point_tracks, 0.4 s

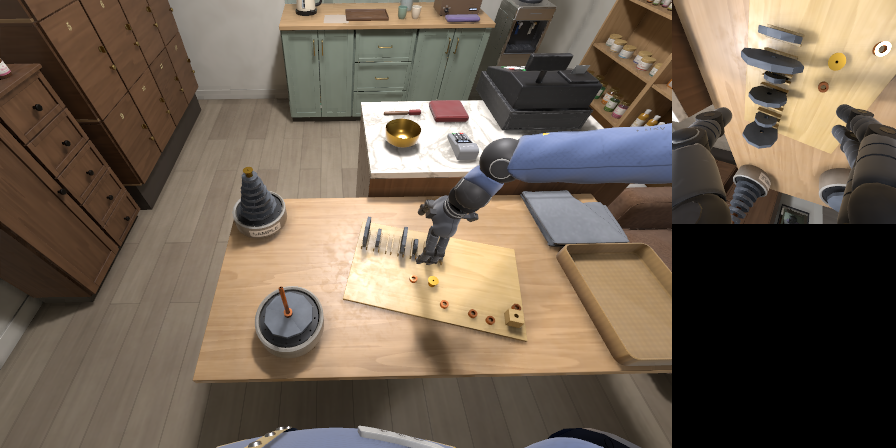R 266 33 928, -16 40 90, -6 91 -41, 139, tips 0 -82 177, 15 79 178, -15 80 178. Base. Head 0 50. Camera 1727, 0 -64 -77
0: (441.8, 217.5, 0.820)
1: (421.6, 210.4, 0.961)
2: (424.4, 259.0, 0.896)
3: (0.000, -0.082, 0.177)
4: (0.015, 0.079, 0.178)
5: (-0.015, 0.080, 0.178)
base: (0.000, 0.000, 0.000)
head: (0.001, 0.872)

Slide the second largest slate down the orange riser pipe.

0: (460.6, 216.3, 0.853)
1: (438.9, 207.6, 0.992)
2: (439.3, 254.6, 0.934)
3: (0.000, -0.081, 0.177)
5: (-0.015, 0.079, 0.177)
